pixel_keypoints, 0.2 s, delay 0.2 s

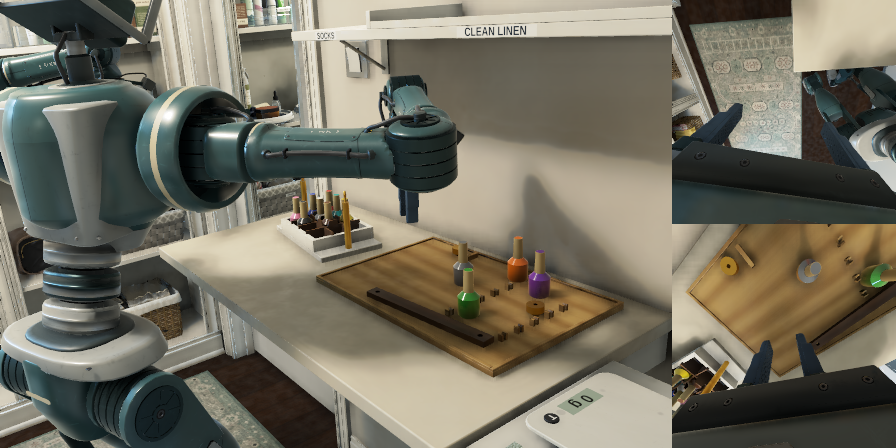R 130 -21 1131, 7 95 32, 16 31 -94, 34. L -474 -163 1391, 8 95 32, 30 28 -91, 110. Base. Camera 483, -8 -95 -32

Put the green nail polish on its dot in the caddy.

R601400416597499420608514416 L275306500
